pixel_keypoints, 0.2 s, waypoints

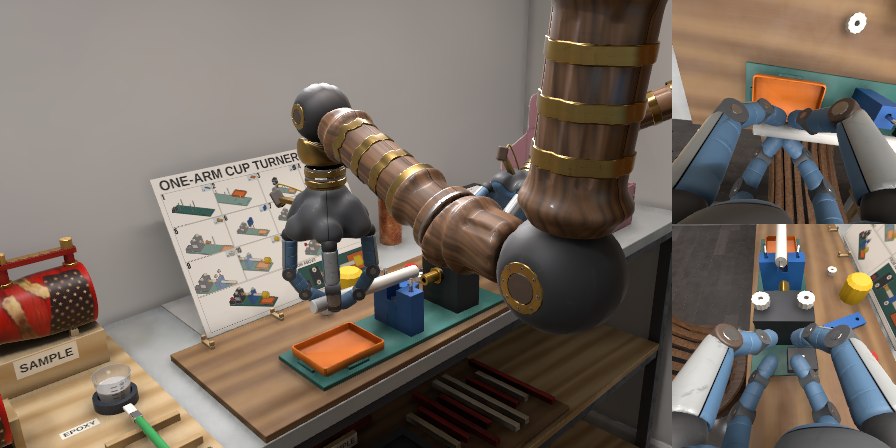R 264 46 1110, -63 73 -26, -6 29 96, 29, tips 0 -24 179, 25 0 179, 0 25 179, -25 0 179. L -5 115 917, 5 95 31, -3 -31 95, 17, tips 0 20 173, 17 8 172, -3 -17 173, -17 -8 172. Base. Camera 515, -5 -95 -32

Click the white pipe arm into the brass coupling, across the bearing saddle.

R676466500645529498637540502i499500500m500500500r500500500 L491500500495606493496616508t497471478i462474466m519540462r535527469 B500500500
